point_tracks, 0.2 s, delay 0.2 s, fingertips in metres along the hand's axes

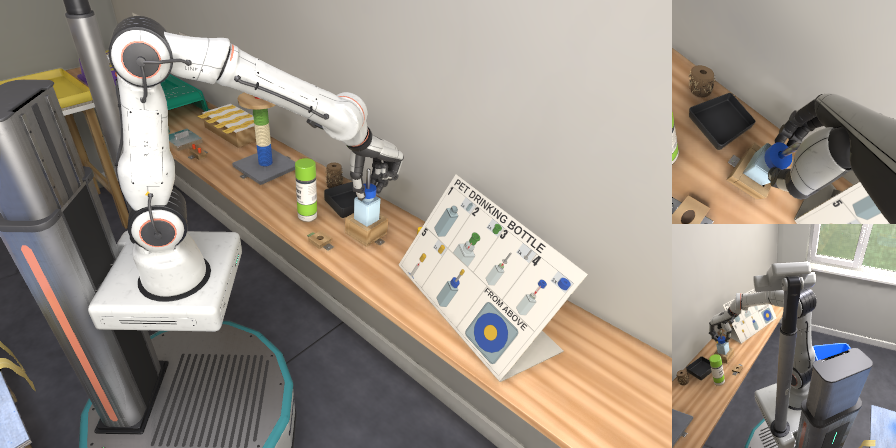R 88 -95 1260, -2 80 60, 68 -44 59, 36, tips 20 36 176, 33 96 178, 8 92 177, -14 58 83, -30 58 75. Base. Camera 838, 0 -80 -60
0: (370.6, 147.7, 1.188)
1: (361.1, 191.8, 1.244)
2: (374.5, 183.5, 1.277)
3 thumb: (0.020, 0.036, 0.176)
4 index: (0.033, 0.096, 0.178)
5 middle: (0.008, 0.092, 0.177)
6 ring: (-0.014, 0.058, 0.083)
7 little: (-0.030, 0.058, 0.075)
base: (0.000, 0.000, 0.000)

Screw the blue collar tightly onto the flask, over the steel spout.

0: (369.7, 147.7, 1.189)
1: (360.8, 189.6, 1.253)
2: (374.1, 185.6, 1.270)
3 thumb: (0.023, 0.055, 0.172)
4 index: (0.032, 0.088, 0.176)
5 middle: (0.008, 0.084, 0.174)
6 ring: (-0.014, 0.060, 0.079)
7 little: (-0.030, 0.059, 0.072)
